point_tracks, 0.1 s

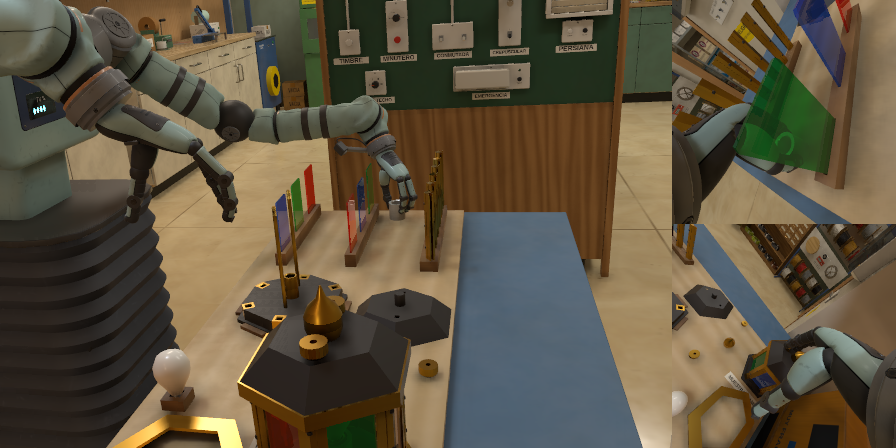R -156 -13 645, 8 93 36, 100 -6 -8, 81, tips 13 -10 103, 18 89 104, 3 90 105. L 128 -38 1357, 8 93 35, -61 -24 75, 27, tips 13 -19 104, 17 -58 105, 3 -59 105. Base. Camera 491, -8 -93 -35
0: (157.7, 89.6, 0.603)
1: (130.6, 212.7, 0.649)
2: (228.5, 206.9, 0.641)
3: (0.013, -0.010, 0.103)
4: (0.018, 0.089, 0.104)
5: (0.003, 0.090, 0.105)
10: (393.0, 149.8, 1.314)
11: (388.0, 202.8, 1.374)
12: (403.2, 207.6, 1.339)
13: (0.013, -0.019, 0.104)
14: (0.017, -0.058, 0.105)
15: (0.003, -0.059, 0.105)
base: (0.000, 0.000, 0.000)

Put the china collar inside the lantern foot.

0: (158.0, 89.6, 0.603)
1: (130.8, 212.7, 0.650)
2: (228.7, 206.9, 0.642)
10: (393.0, 147.3, 1.312)
11: (390.3, 201.2, 1.367)
12: (400.7, 204.4, 1.342)
13: (0.014, -0.030, 0.102)
14: (0.017, -0.051, 0.104)
15: (0.004, -0.057, 0.104)
